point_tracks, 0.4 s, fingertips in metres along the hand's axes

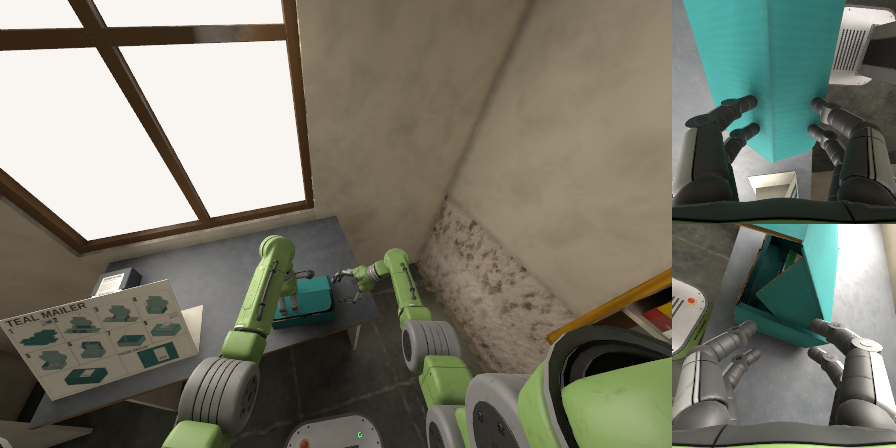R 20 254 865, -72 50 48, -40 -87 30, 59, tips 19 -38 147, 18 37 147, -18 37 147, -18 -37 147. L -156 258 764, 0 74 67, 17 66 -73, 59, tips 18 37 147, 18 -38 146, -18 -38 147, -18 38 147. Base. Camera 892, 0 -71 -71
0: (364.5, 276.6, 0.808)
1: (344.4, 298.5, 0.853)
2: (336.1, 279.0, 0.877)
3 thumb: (0.019, -0.038, 0.147)
4 index: (0.018, 0.037, 0.147)
5 middle: (-0.018, 0.037, 0.147)
6 ring: (-0.018, -0.037, 0.147)
10: (283.9, 278.4, 0.684)
11: (289.7, 309.6, 0.735)
12: (289.2, 288.5, 0.793)
13 thumb: (0.018, 0.037, 0.147)
14 index: (0.018, -0.038, 0.146)
15 middle: (-0.018, -0.038, 0.147)
16 ring: (-0.018, 0.038, 0.147)
base: (0.000, 0.000, 0.000)

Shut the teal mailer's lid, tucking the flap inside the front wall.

0: (363.2, 275.3, 0.848)
1: (341.5, 298.8, 0.865)
2: (337.5, 280.7, 0.920)
5 middle: (-0.018, 0.037, 0.146)
10: (284.0, 278.4, 0.685)
11: (289.7, 309.5, 0.736)
12: (289.2, 288.8, 0.793)
13 thumb: (0.018, 0.038, 0.147)
14 index: (0.018, -0.036, 0.146)
15 middle: (-0.018, -0.037, 0.147)
16 ring: (-0.018, 0.037, 0.146)
